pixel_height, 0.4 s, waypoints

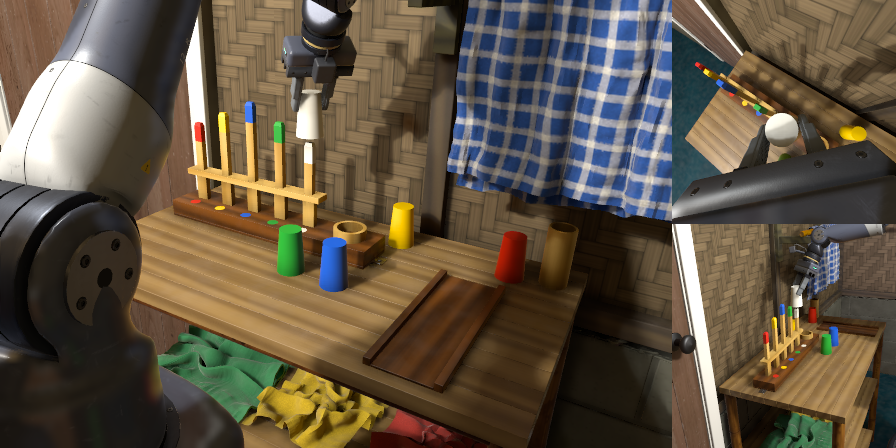R -41 197 977, -16 86 48, 95 0 32, 41. Base. Camera 466, 1 40 92, 100 -2 0

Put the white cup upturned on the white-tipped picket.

R309122233500500500498 B500500500
